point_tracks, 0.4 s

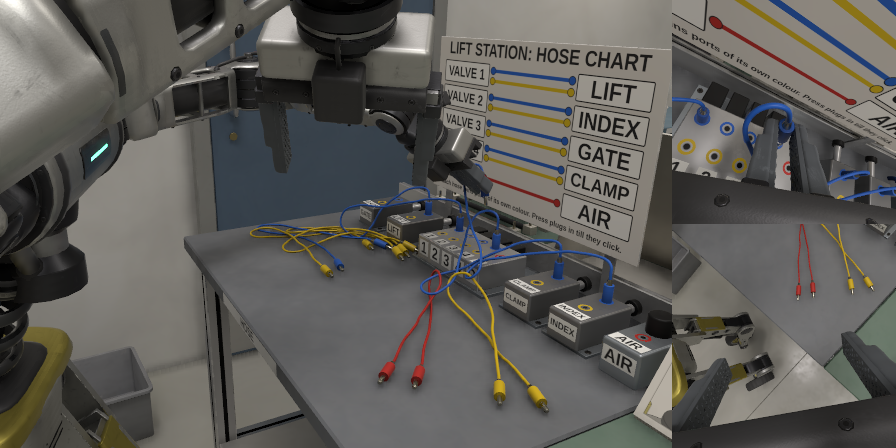R 11 -51 483, 4 63 78, 99 10 -13, 100. L 241 -65 1011, 72 52 45, 53 -1 -85, 12. Base. Camera 431, 0 -94 -33
0: (345.8, 26.9, 0.390)
1: (276.0, 153.0, 0.491)
2: (424.8, 166.4, 0.475)
10: (432.3, 142.3, 0.957)
11: (486.3, 183.7, 0.997)
12: (472.2, 184.9, 1.024)
base: (0.000, 0.000, 0.000)

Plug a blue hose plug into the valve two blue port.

0: (346.3, 27.6, 0.390)
1: (276.3, 153.6, 0.490)
2: (425.2, 167.0, 0.475)
10: (423.0, 148.8, 1.003)
11: (473.2, 188.9, 1.045)
12: (467.4, 185.9, 1.063)
